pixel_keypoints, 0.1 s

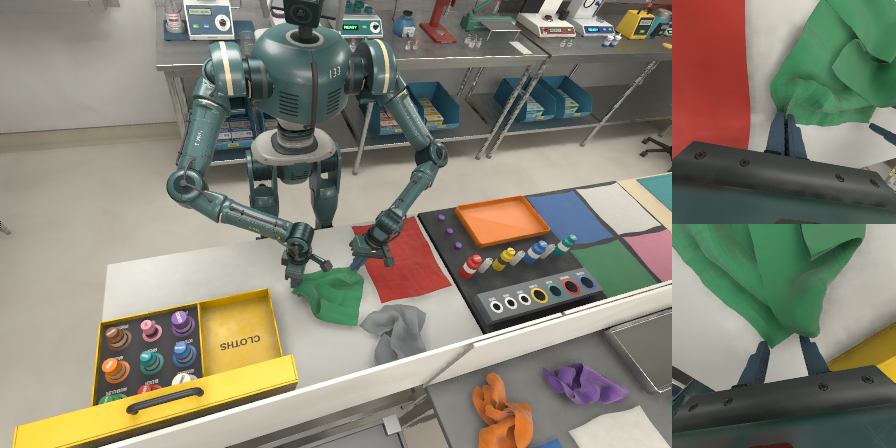R -119 162 1048, -14 62 77, -19 75 -63, 43. L 61 135 1114, -42 67 61, -88 -14 -45, 2. Base. Camera 961, 13 -62 -77

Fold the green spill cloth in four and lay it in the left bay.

R464544502465565502457589502 L536526500516561502520562498 B500500500
